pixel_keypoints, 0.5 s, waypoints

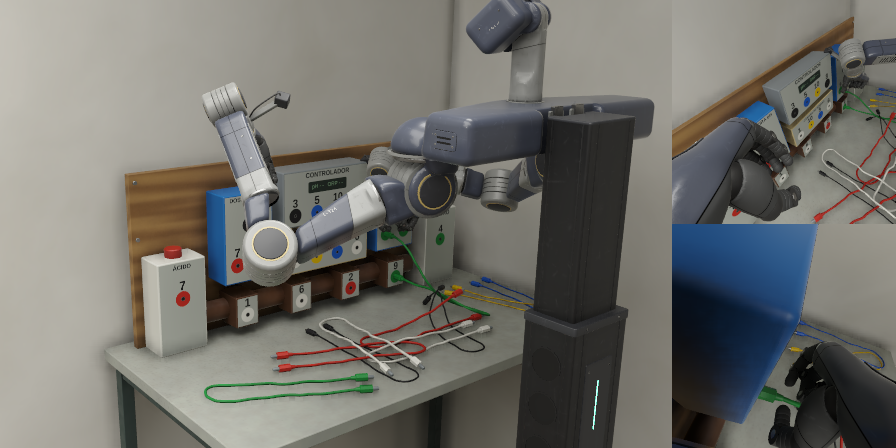R 151 24 2147, -25 87 44, 85 -2 52, 12, tips 15 29 105, 17 68 108, 6 44 68, -10 40 59, -22 40 54. L -132 -87 1657, 36 85 39, 15 36 -92, 23, tips 15 -27 125, 21 -66 125, 4 -66 125, -12 -67 122, -28 -69 109. Base. Camera 769, 1 -97 -26

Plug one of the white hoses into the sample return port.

R585447476566509475578509477t502498501i500498500m500499505r500501506l501499505 L412357500t500500500i500500500m500500500r500500500l500500500 B500500500
